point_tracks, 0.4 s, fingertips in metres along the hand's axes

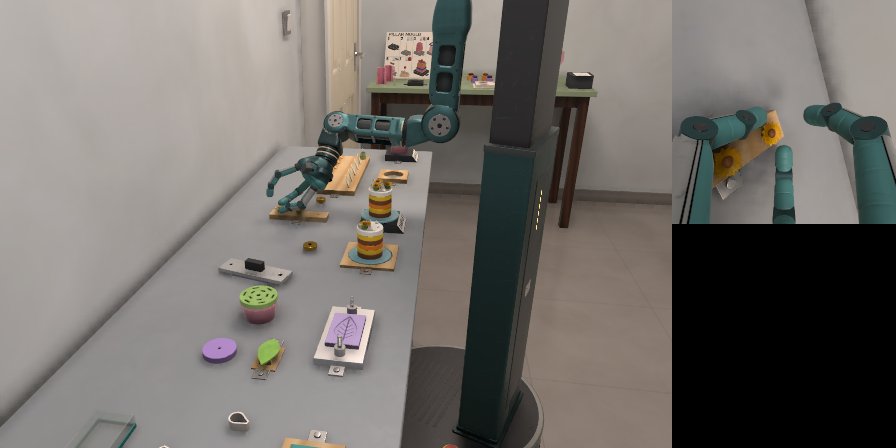R -144 -60 1421, -77 61 16, -42 -69 59, 42, tips 0 -28 153, 26 15 153, -26 15 153. Base. Camera 560, -1 -92 -40
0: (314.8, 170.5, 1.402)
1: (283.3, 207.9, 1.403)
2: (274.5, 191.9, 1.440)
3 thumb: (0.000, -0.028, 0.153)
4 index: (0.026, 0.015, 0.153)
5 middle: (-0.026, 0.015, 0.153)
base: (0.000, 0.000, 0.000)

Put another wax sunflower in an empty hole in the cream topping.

0: (314.8, 173.7, 1.406)
1: (282.0, 208.2, 1.413)
2: (276.3, 197.9, 1.437)
3 thumb: (0.000, -0.018, 0.153)
4 index: (0.015, 0.008, 0.153)
5 middle: (-0.015, 0.009, 0.153)
